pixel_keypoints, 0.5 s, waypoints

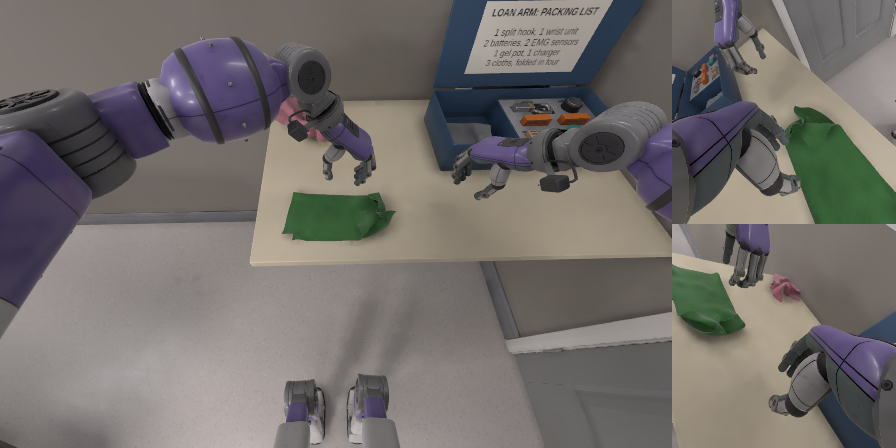R 277 -79 524, 0 50 87, -57 -71 41, 36, tips 15 22 124, 21 72 125, 4 72 125, -12 73 121. L 17 -101 541, -18 49 85, -98 -9 -16, 46, tips 15 -16 124, 21 -78 125, 4 -78 125, -12 -78 122. Base. Head 0 60. Camera 1288, 0 -50 -87

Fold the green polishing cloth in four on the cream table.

R666375500644457498621428502t500500500i500500500m500500500r500500500 L522361499494426500521431498t500501500i500500500m500500500r500500500 B502514500
